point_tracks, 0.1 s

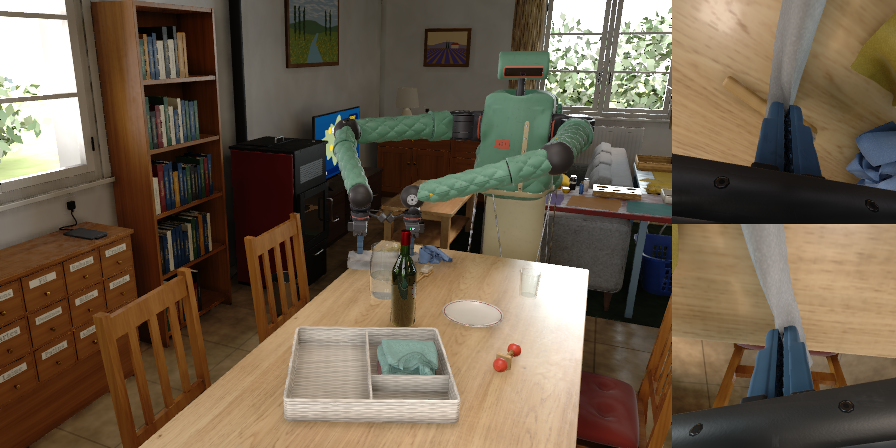R 90 98 2081, 1 95 30, -9 30 -95, 3. L 276 102 2065, 0 95 30, 9 -30 95, 3. Base. Camera 811, 0 -95 -30
0: (359.4, 218.3, 2.046)
1: (359.3, 248.2, 2.092)
2: (359.0, 250.3, 2.071)
10: (411.0, 219.6, 2.029)
11: (409.7, 249.7, 2.076)
12: (409.9, 251.8, 2.054)
base: (0.000, 0.000, 0.000)

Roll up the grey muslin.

0: (359.5, 220.9, 2.058)
1: (359.4, 250.6, 2.103)
2: (359.1, 252.6, 2.083)
10: (410.8, 222.4, 2.042)
11: (409.4, 252.3, 2.087)
12: (409.6, 254.3, 2.067)
